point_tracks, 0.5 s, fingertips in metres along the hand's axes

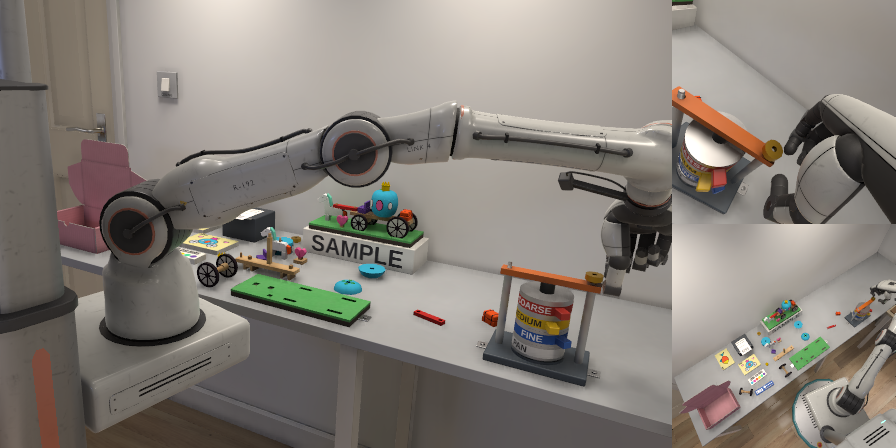R 474 110 972, -3 95 32, 44 -28 85, 18, tips 25 38 154, 24 94 156, 9 61 105, -14 57 94, -30 56 85. Base. Camera 532, 5 -96 -28
0: (622.3, 220.6, 0.934)
1: (608.9, 290.6, 0.956)
2: (609.5, 282.4, 0.988)
3 thumb: (0.025, 0.038, 0.154)
4 index: (0.024, 0.094, 0.156)
5 middle: (0.009, 0.061, 0.105)
6 ring: (-0.014, 0.057, 0.094)
7 little: (-0.030, 0.056, 0.085)
base: (0.000, 0.000, 0.000)

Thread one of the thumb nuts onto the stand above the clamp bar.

0: (603.6, 215.6, 0.965)
1: (591.2, 283.5, 0.987)
2: (592.3, 275.9, 1.019)
3 thumb: (0.025, 0.039, 0.154)
5 middle: (0.009, 0.062, 0.106)
7 little: (-0.031, 0.055, 0.085)
